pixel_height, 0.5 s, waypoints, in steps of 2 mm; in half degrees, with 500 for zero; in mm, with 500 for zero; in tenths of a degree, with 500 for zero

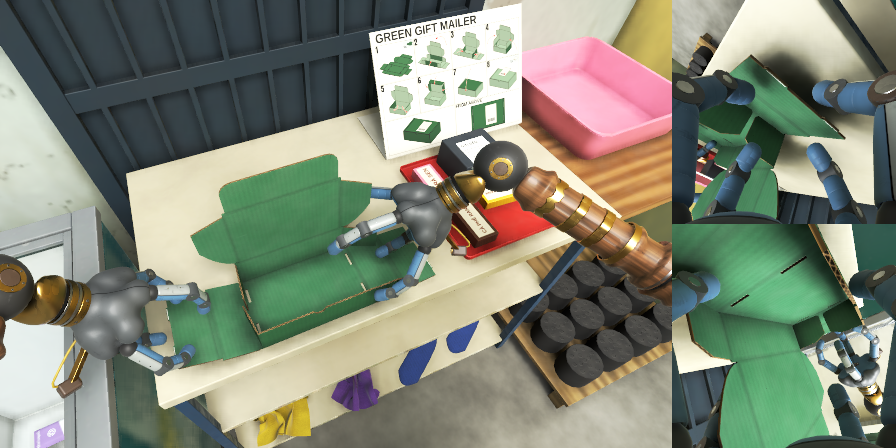R 48 626 433, -76 63 -14, -52 -73 -44, 161, tips 0 -90 178, 91 0 179, 0 91 179, -91 0 179. L -272 645 293, 44 86 24, -80 50 -32, 81, tips 0 51 177, 51 0 178, 0 -50 177, -51 0 178. Base. Camera 1530, 0 78 62, 100 0 0

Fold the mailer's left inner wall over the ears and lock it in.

R361251449499500500521t500480496i500499500m500500500r500500500 L192318443511501496508t500503502i504500501m500496502r496500501 B500500500
